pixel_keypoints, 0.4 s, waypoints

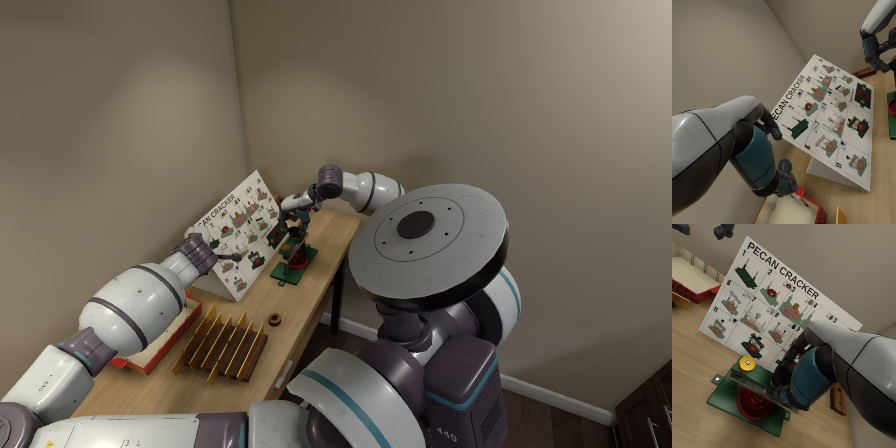R -150 18 1293, -7 77 63, -93 -28 23, 18, tips 17 32 153, 26 84 154, 9 56 87. L -399 100 1081, -25 55 80, 30 82 -48, 23, tips 24 -28 133, 25 -89 136, 9 -54 93. Base. Camera 1011, 6 -78 -63

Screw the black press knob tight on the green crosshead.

R457465499463509498452503500t504496499i497507500m500500499 L364517499367556502365541498t500500500i500499500m500500500 B500500500
